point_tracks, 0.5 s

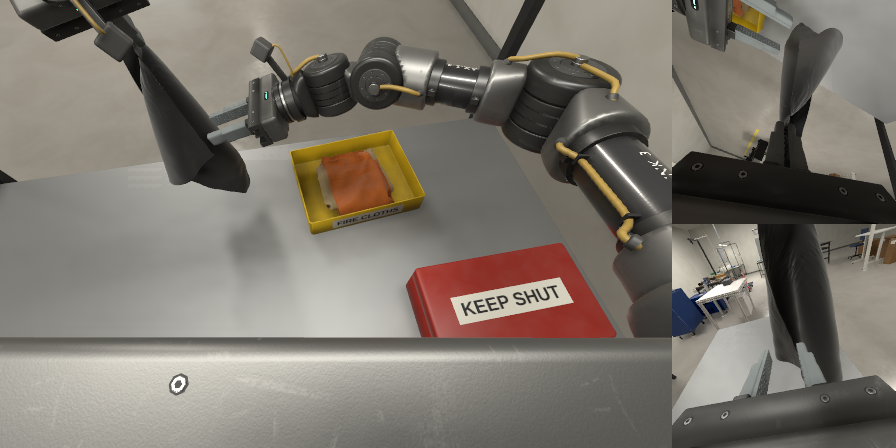R -203 -165 524, -94 25 21, -12 -87 48, 36. L -277 -251 411, -11 -9 99, -91 42 -7, 3. Base. Head 0 61. Camera 672, 0 -48 -87
0: (280.1, 103.5, 0.499)
1: (215.7, 138.8, 0.511)
2: (217.9, 115.6, 0.538)
10: (59.9, -28.1, 0.292)
11: (121.1, 39.4, 0.410)
12: (137.2, 33.0, 0.412)
base: (0.000, 0.000, 0.000)
head: (0.001, 1.065)

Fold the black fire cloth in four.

0: (262.3, 103.3, 0.495)
1: (197.8, 138.9, 0.507)
2: (200.9, 115.5, 0.534)
10: (59.5, -28.0, 0.292)
11: (121.9, 39.0, 0.410)
12: (136.0, 33.4, 0.411)
